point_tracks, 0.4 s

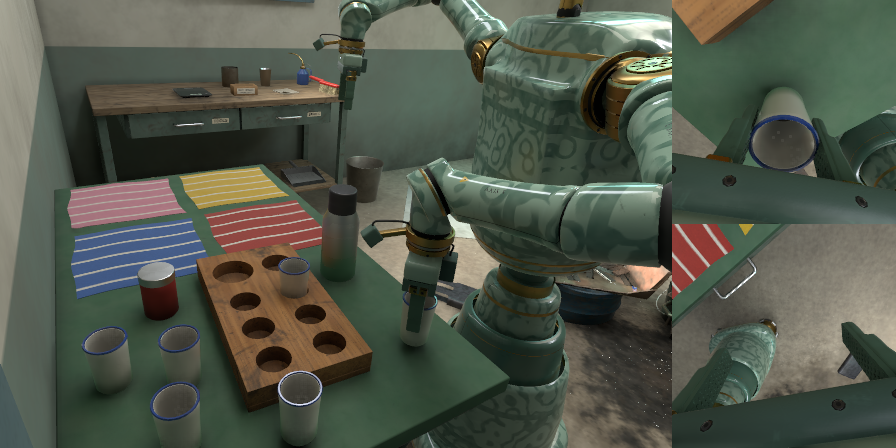R 25 -336 1181, -11 89 44, -11 -45 88, 110. L 129 140 692, -4 89 46, 31 -43 85, 51. Base. Camera 1297, 6 -89 -45
0: (349.5, 52.2, 1.128)
1: (347.4, 104.3, 1.124)
2: (341.0, 94.6, 1.239)
10: (426.5, 246.1, 0.637)
11: (419.2, 298.2, 0.722)
12: (412.2, 325.0, 0.662)
base: (0.000, 0.000, 0.000)

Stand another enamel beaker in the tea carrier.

0: (349.4, 52.2, 1.128)
1: (347.4, 104.3, 1.124)
2: (341.0, 94.6, 1.239)
10: (413.1, 216.2, 0.616)
11: (407.0, 274.3, 0.700)
12: (399.4, 297.9, 0.644)
